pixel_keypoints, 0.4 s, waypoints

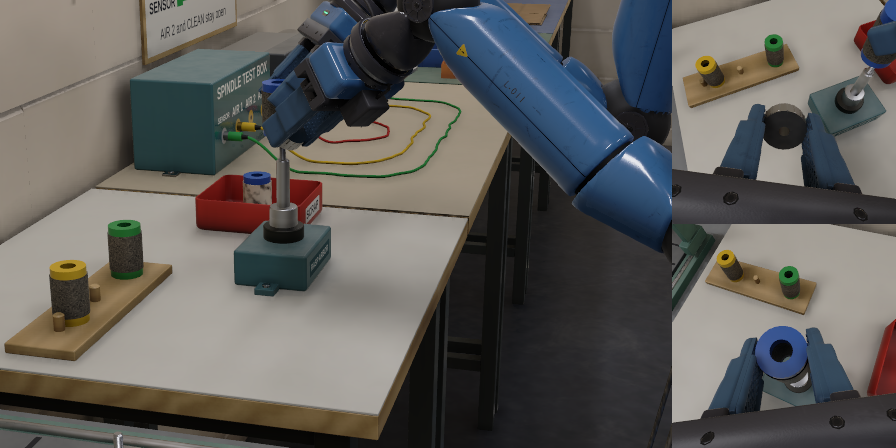R -67 -149 1305, -68 73 4, -28 -31 91, 39. L -46 -97 1158, -62 48 62, 67 -7 74, 34. Camera 490, 0 -95 -32

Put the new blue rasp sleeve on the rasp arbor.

R515198502451317507441304499 L529261500469358496441359503
